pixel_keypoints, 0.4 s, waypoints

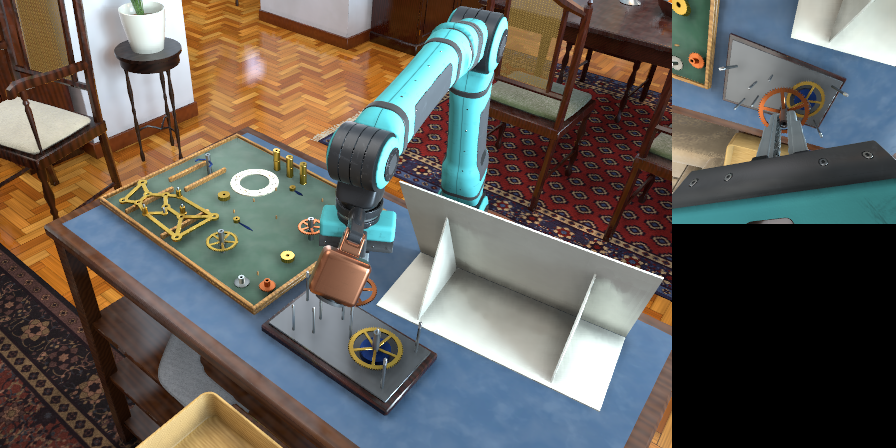R 30 84 957, -3 79 61, 99 10 -8, 11. Base. Camera 820, 3 -79 -61

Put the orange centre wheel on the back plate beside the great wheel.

R520497508511583507523585508 B500500500
